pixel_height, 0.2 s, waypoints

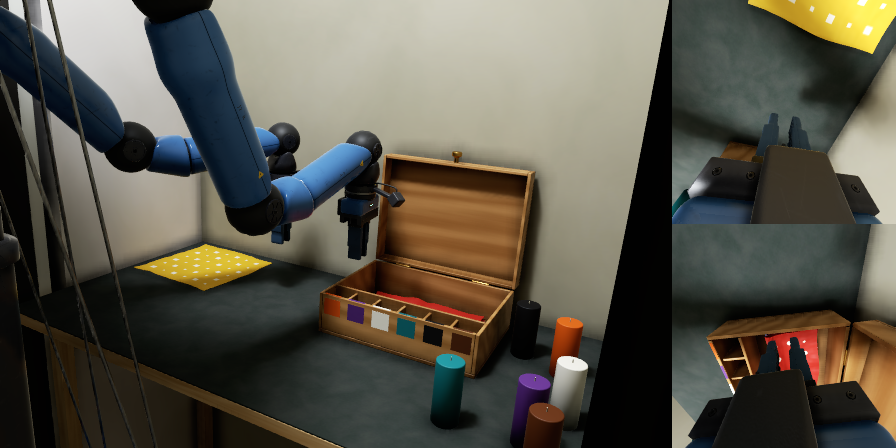R 63 390 1170, 0 100 0, 44 0 90, 18. L -111 389 1253, -1 100 0, 44 0 90, 18. Base. Camera 527, 1 27 96, 100 -4 0

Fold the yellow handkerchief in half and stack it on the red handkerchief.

R355250138500500499500 L279235139500500500500 B500501500
